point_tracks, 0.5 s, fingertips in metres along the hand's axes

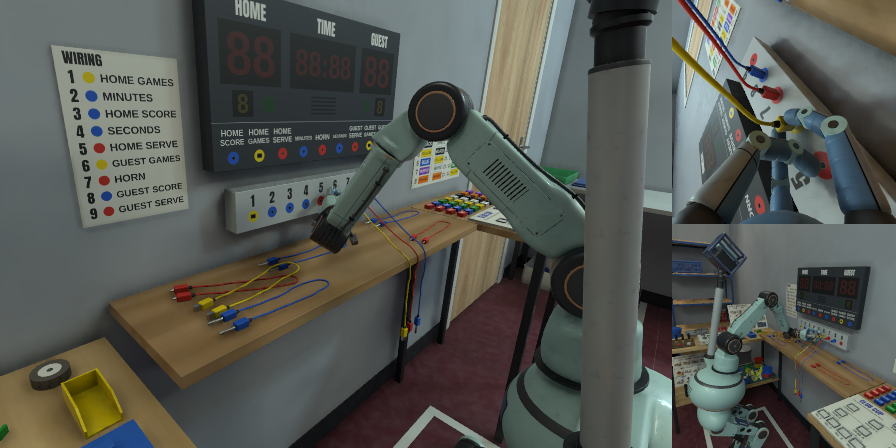R 11 -70 1090, 9 -36 93, -99 1 11, 20, tips 0 28 101, 13 1 144, -13 0 144. Base. Camera 1262, 5 -95 -32
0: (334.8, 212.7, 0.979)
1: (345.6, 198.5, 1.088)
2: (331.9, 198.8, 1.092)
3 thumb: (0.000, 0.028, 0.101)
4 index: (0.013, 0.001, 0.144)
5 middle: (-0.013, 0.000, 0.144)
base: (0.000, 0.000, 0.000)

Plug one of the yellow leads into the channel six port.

0: (334.5, 212.5, 0.980)
1: (347.4, 198.3, 1.089)
2: (329.4, 198.6, 1.094)
3 thumb: (0.000, 0.028, 0.100)
4 index: (0.023, 0.008, 0.143)
5 middle: (-0.023, 0.007, 0.143)
